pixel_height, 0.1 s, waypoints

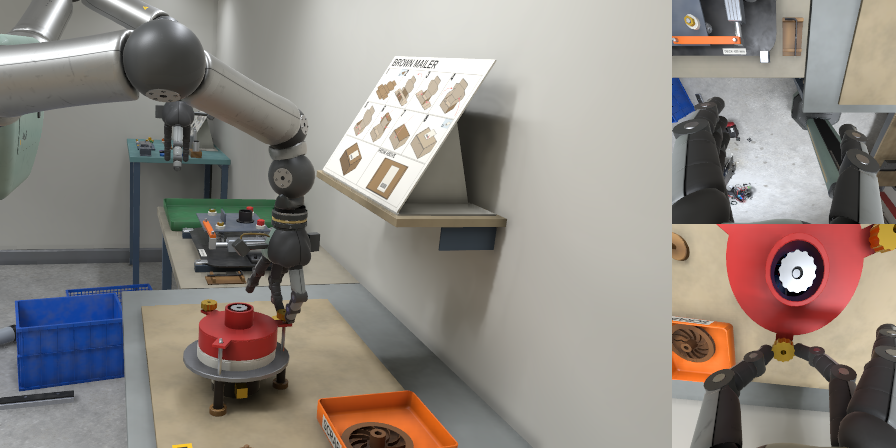R -56 414 1068, 1 100 0, -51 1 86, 20, tips 0 -21 145, 23 99 132, 0 18 146, -23 98 133. L -376 260 1629, 0 100 0, 24 0 -97, 126, tips 0 76 145, 23 -74 147, 0 -74 147, -23 -74 147. Base. Camera 572, 2 23 97, 100 -8 0

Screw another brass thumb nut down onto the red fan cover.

R284308157501608500485t500515495i500491507m500477490r500491507 L176159312500500500500 B500501500
